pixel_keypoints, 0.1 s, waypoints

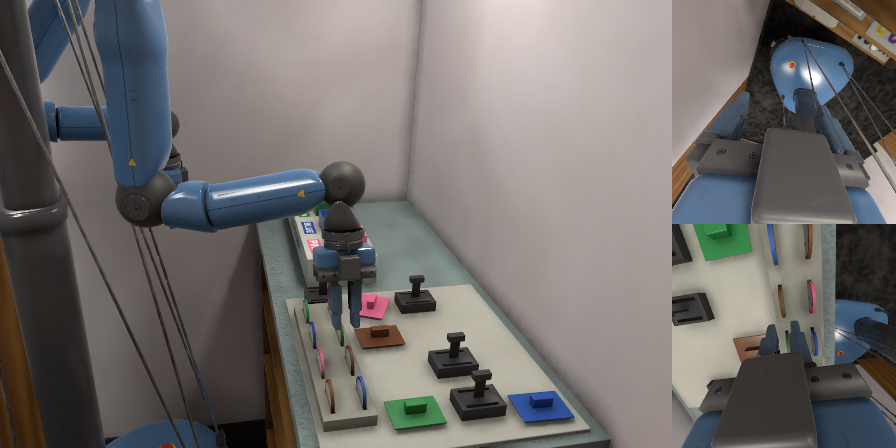R 16 158 966, 3 99 16, -97 7 -22, 20. L -400 -21 1423, -2 92 40, 44 36 -82, 94. Base. Camera 617, 2 -92 -40

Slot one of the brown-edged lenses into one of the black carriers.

R508547498521652496498656496 L331415500340498500331473500 B500500500
